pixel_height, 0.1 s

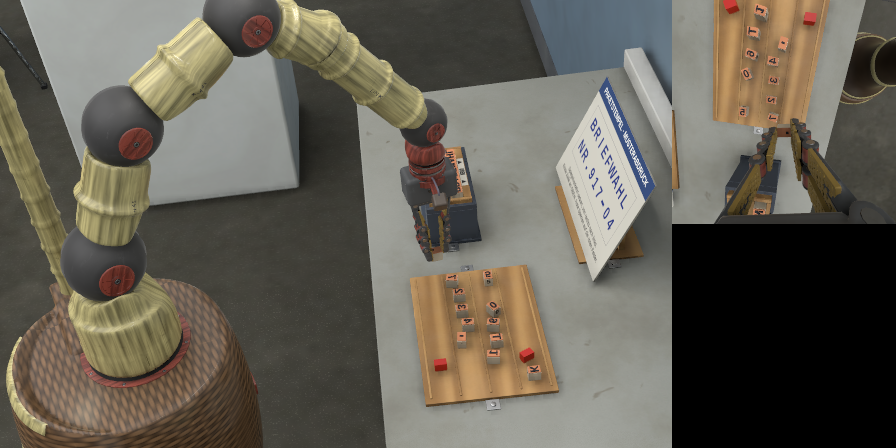R 22 1271 1417, 1 100 0, -97 1 -22, 21. Camera 1385, -8 64 76, 99 13 0

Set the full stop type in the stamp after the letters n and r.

R434213143500505500492
